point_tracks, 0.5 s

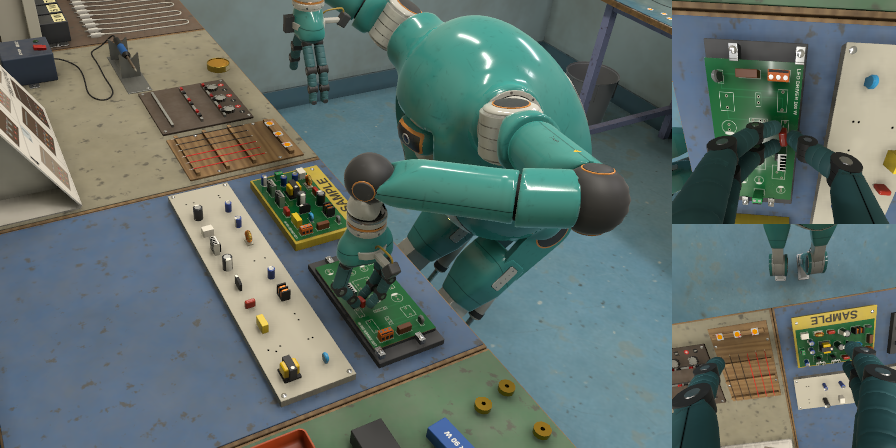R -59 -286 1385, -5 79 61, 37 59 -72, 126, tips 0 -75 146, 12 74 147, -12 74 147. L 41 118 1130, -3 78 63, -88 27 -38, 5, tips 0 11 146, 12 -11 146, -12 -10 147. Base. Camera 834, 5 -79 -61
0: (306.6, 19.0, 1.311)
1: (293.0, 62.3, 1.438)
2: (317.8, 94.8, 1.332)
3: (0.000, -0.075, 0.146)
4: (0.012, 0.074, 0.147)
5: (-0.012, 0.074, 0.147)
10: (364.3, 239.6, 1.055)
11: (353.6, 299.1, 1.125)
12: (367.0, 294.3, 1.135)
13: (0.000, 0.011, 0.146)
14: (0.012, -0.011, 0.146)
15: (-0.012, -0.010, 0.147)
base: (0.000, 0.000, 0.000)

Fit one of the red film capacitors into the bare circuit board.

0: (306.7, 19.0, 1.311)
1: (293.0, 62.3, 1.438)
2: (317.9, 94.7, 1.332)
10: (363.6, 242.6, 1.058)
11: (354.2, 301.1, 1.130)
12: (365.1, 297.3, 1.137)
13: (0.000, 0.007, 0.144)
14: (0.012, -0.009, 0.146)
15: (-0.012, -0.008, 0.146)
